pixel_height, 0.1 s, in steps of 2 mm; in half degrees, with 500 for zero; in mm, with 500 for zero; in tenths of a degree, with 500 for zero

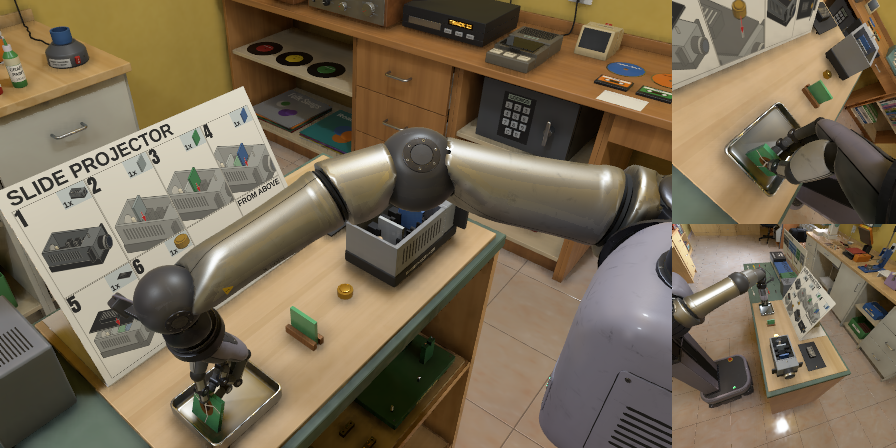R -163 618 442, -23 94 -27, 61 35 71, 4, tips 12 31 104, 20 47 106, 5 48 105, -8 36 48. Base. Camera 1483, 0 62 79, 100 0 0

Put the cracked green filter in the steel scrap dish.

R208400426500500500504t500498500i500503500m500503500r500500500 B500500500
